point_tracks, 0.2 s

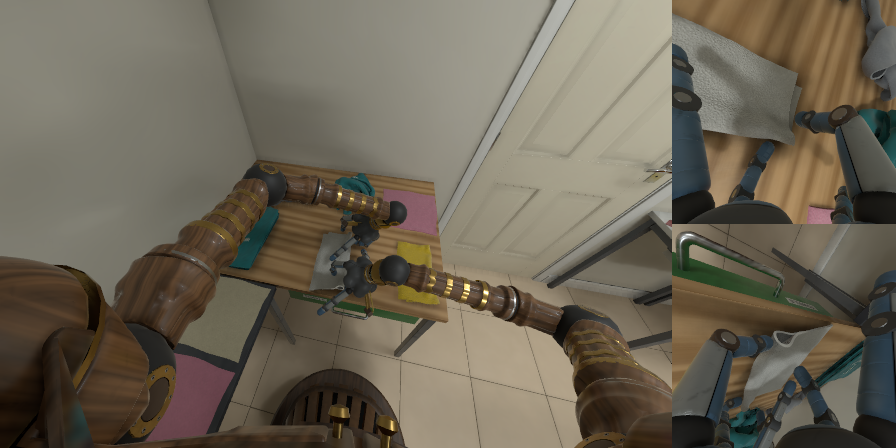R 22 208 834, -48 29 83, -68 -72 -14, 51, tips 0 -35 179, 142 0 161, 0 35 178, -146 0 157. L 58 47 973, -48 29 83, -68 -72 -14, 51, tips 0 35 179, 146 0 158, 0 -35 179, -145 0 159. Base. Head 11 49. Camera 1592, 0 -65 -76
0: (359.1, 275.6, 0.734)
1: (347.2, 285.3, 0.838)
2: (334.3, 272.2, 0.829)
3: (0.000, -0.035, 0.179)
4: (0.142, 0.000, 0.161)
5: (0.000, 0.035, 0.178)
6: (-0.146, 0.000, 0.157)
10: (364.7, 226.1, 0.874)
11: (343.0, 228.1, 0.968)
12: (353.9, 239.7, 0.978)
13: (0.000, 0.035, 0.179)
14: (0.146, 0.000, 0.158)
15: (0.000, -0.035, 0.179)
16: (-0.145, 0.000, 0.159)
base: (0.000, 0.000, 0.000)
head: (0.184, 0.855)

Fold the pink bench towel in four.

0: (359.4, 275.4, 0.733)
1: (347.4, 285.1, 0.837)
2: (334.6, 272.1, 0.828)
3: (0.000, -0.036, 0.179)
4: (0.147, 0.000, 0.157)
5: (0.000, 0.035, 0.179)
10: (365.0, 225.8, 0.872)
11: (343.2, 227.8, 0.967)
12: (354.1, 239.4, 0.976)
16: (-0.147, 0.000, 0.158)
